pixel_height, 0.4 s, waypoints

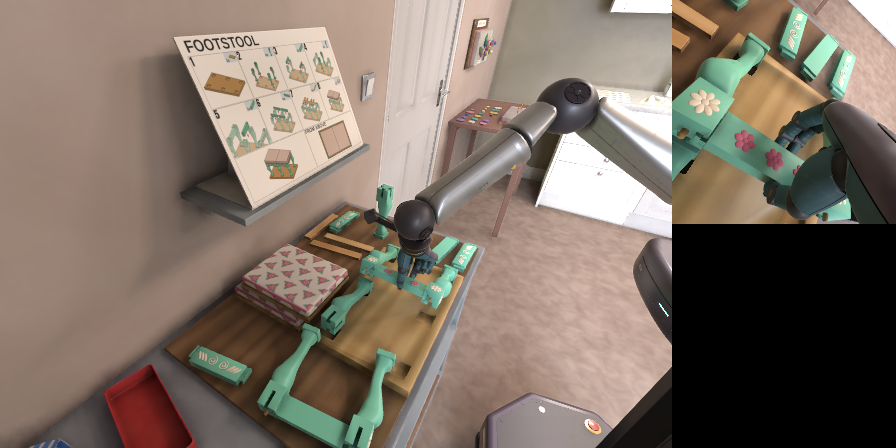R 176 562 608, -13 98 -13, 54 18 82, 33, tips 15 23 124, 23 70 125, 6 70 125, -10 41 57, -21 40 51. Base. Camera 659, 1 55 84, 100 -1 0

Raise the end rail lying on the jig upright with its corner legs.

R408263132474500512485t503527491i499487497m500485495r500501499l500501500
